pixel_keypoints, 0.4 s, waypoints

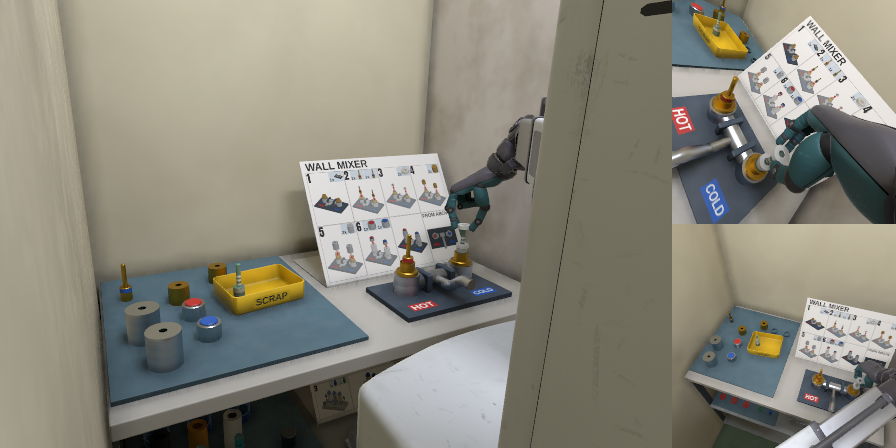R 287 1 1039, -2 96 28, -83 -17 54, 22, tips 15 30 121, 23 68 123, 6 66 123, -8 29 70, -17 31 62. Base. Camera 433, 2 -96 -28

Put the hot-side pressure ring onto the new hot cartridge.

R616402470618485475605483468t500502499i500501500m500496499r500500497l501500500
